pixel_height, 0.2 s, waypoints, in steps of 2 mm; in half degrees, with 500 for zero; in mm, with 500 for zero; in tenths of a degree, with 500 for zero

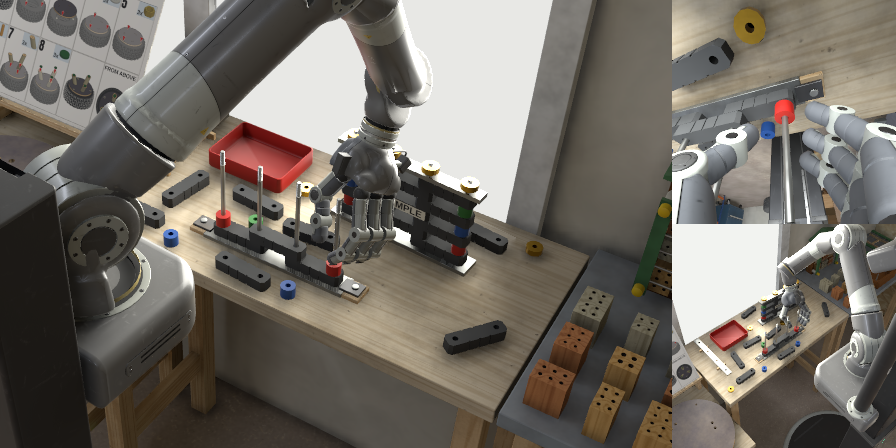R 63 1049 1234, -28 91 -30, 64 -5 -76, 45, tips 0 -39 176, 30 30 178, 0 30 178, -30 30 178. Base. Camera 1975, 4 63 77, 100 -6 0

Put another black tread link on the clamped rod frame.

R337225481511499487495t500506500i500500500m500500500r500501500 B500500500
